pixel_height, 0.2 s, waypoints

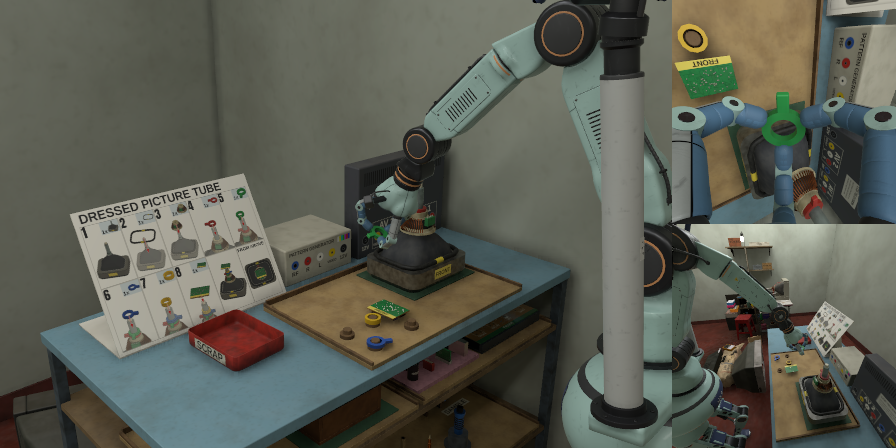R 89 544 1393, -35 89 30, -13 -36 92, 33, tips 0 -25 132, 21 12 132, -21 12 132. Base. Camera 722, 0 35 94, 100 0 0

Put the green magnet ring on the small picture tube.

R382222197513470487485t500504498i494496497m506497497
